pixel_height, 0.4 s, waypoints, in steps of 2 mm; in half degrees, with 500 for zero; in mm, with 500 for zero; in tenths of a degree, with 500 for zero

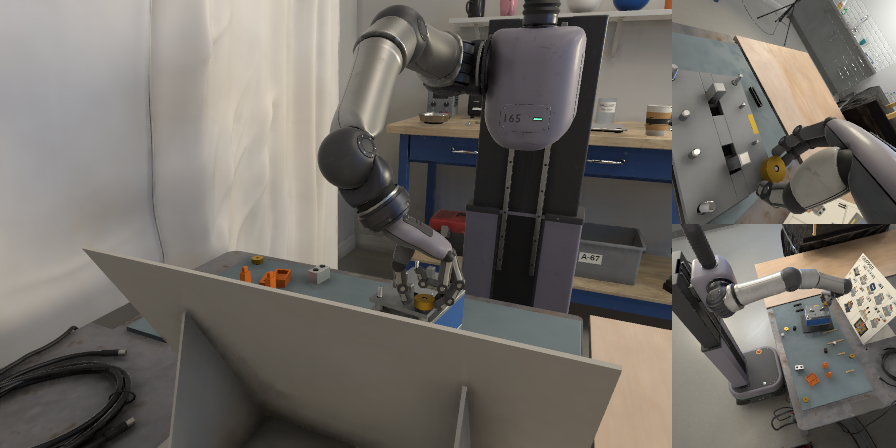R 110 275 551, -1 100 0, 99 1 -14, 27, tips 12 20 104, 20 59 105, 5 59 105, -8 34 55. Base. Camera 1146, 0 31 95, 100 0 0

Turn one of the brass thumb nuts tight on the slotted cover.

R422296436500500500477t501516496i499492499m500490498r500500498 B500500500
